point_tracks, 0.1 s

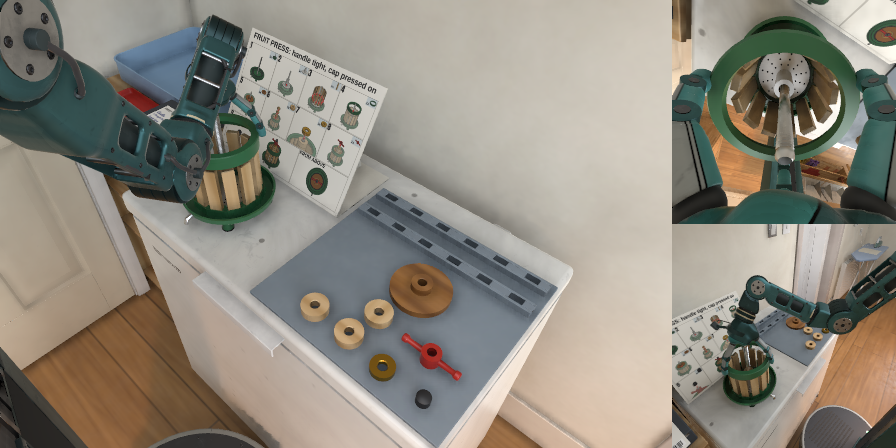R -244 -180 1033, -1 71 71, 68 53 -51, 148, tips 0 -89 149, 77 44 149, -76 44 150. Base. Camera 789, 1 -71 -71
0: (207.5, 83.5, 0.949)
1: (195.6, 119.0, 1.077)
2: (240.8, 154.4, 0.990)
3: (0.000, -0.089, 0.149)
4: (0.077, 0.044, 0.149)
5: (-0.076, 0.044, 0.150)
base: (0.000, 0.000, 0.000)

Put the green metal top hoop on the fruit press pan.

0: (208.6, 86.8, 0.954)
1: (197.0, 122.0, 1.081)
2: (241.4, 157.0, 0.996)
3: (0.000, -0.063, 0.155)
4: (0.039, 0.022, 0.157)
5: (-0.039, 0.023, 0.157)
